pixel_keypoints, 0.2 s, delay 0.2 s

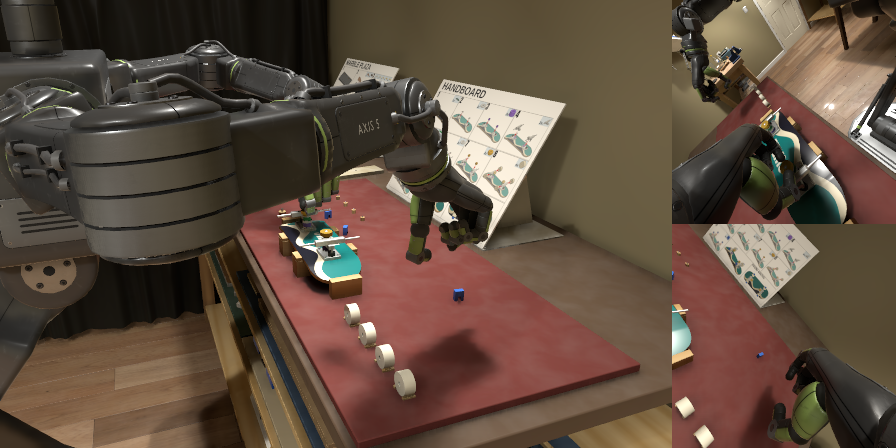R 132 43 699, 0 93 36, 77 -24 60, 22, tips 17 21 107, 17 72 108, 7 43 74, -10 40 66, -22 39 60. L -50 -20 1008, 1 93 36, -19 -35 92, 7, tips 22 -31 107, 18 -62 108, 6 -44 66, -10 -42 59, -22 -41 53. Base. Camera 425, -1 -93 -36

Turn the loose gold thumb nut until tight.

R608413500590557498613542502t500500500i500500500m500500499r500500500l500500500 L470389501472481498471487504t495488493i503513493m500499497r500498497l500500499 B500500500
